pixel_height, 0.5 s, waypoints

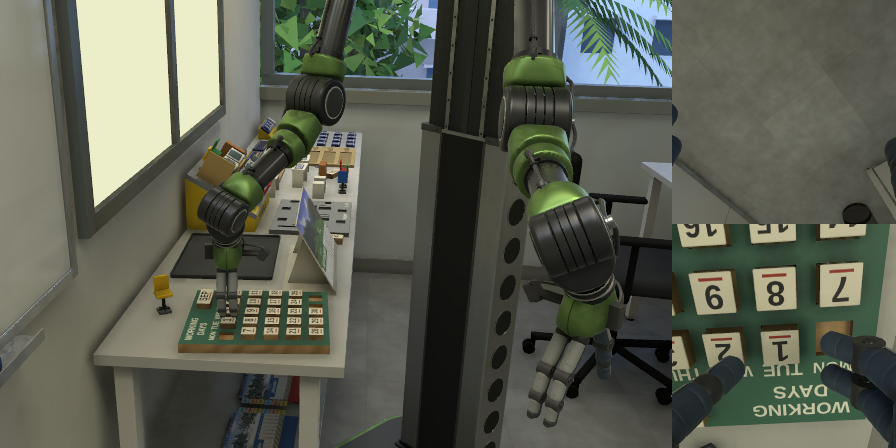R -203 647 1327, 1 100 0, 7 -1 -100, 48, tips 0 -34 145, 12 31 147, -12 31 147. L 319 486 776, 0 100 0, 74 0 67, 126, tips 0 75 145, 12 -74 147, -12 -74 147. Base. Camera 720, 1 33 94, 100 -3 0

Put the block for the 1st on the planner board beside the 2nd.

R261285118515412485542t500480500i500522500m500522500 L574388234 B500500500
